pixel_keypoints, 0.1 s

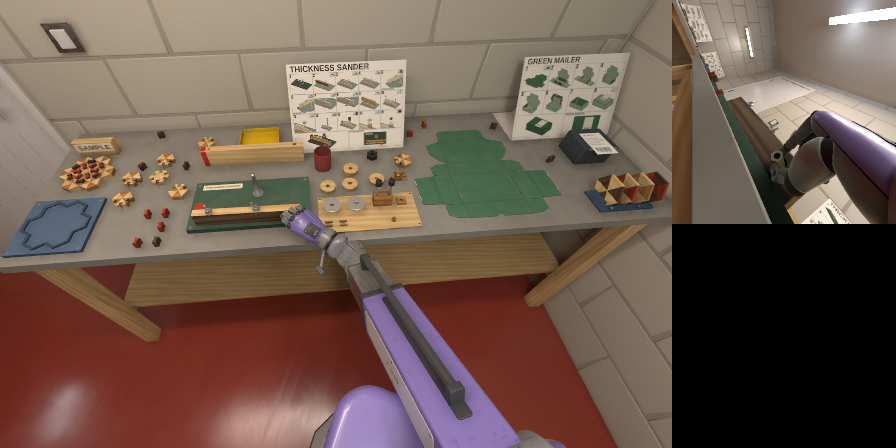R -148 -16 937, -57 -33 75, -61 -44 -66, 0, tips 16 34 121, 16 62 122, 7 36 86, -8 31 77, -18 32 70. Base. Camera 781, 0 -61 -80

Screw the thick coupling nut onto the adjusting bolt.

R470511501453493500448488500t503529485i505473489m500498496r500499497l501499497 B500500500
